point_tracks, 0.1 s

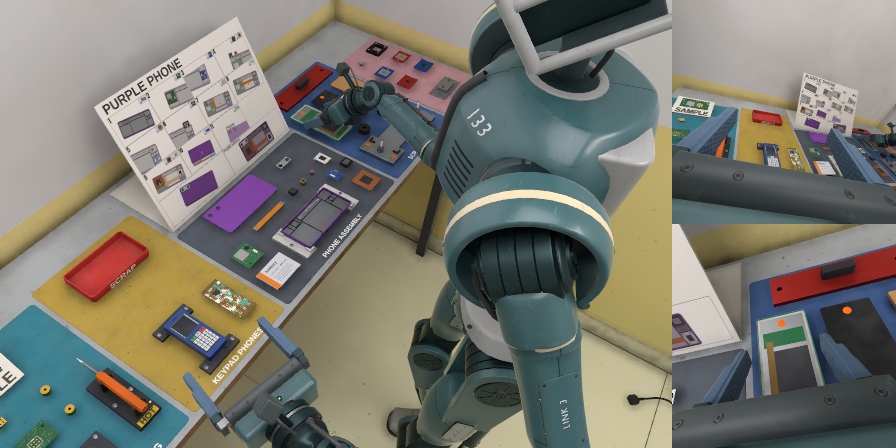R -43 -276 1521, -67 10 73, 55 -60 58, 84. L -142 174 802, -66 -54 52, 75 -54 38, 110. Base. Camera 993, 6 -66 -75
0: (350.7, 102.9, 1.433)
1: (306.2, 124.7, 1.491)
2: (329.2, 104.4, 1.551)
10: (284.1, 416.8, 0.740)
11: (267.3, 323.6, 0.827)
12: (188.1, 384.4, 0.777)
base: (0.000, 0.000, 0.000)

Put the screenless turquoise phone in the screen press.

0: (350.2, 105.6, 1.439)
1: (305.9, 127.2, 1.497)
2: (328.9, 106.8, 1.557)
10: (284.1, 416.9, 0.740)
11: (267.4, 323.6, 0.827)
12: (188.2, 384.4, 0.777)
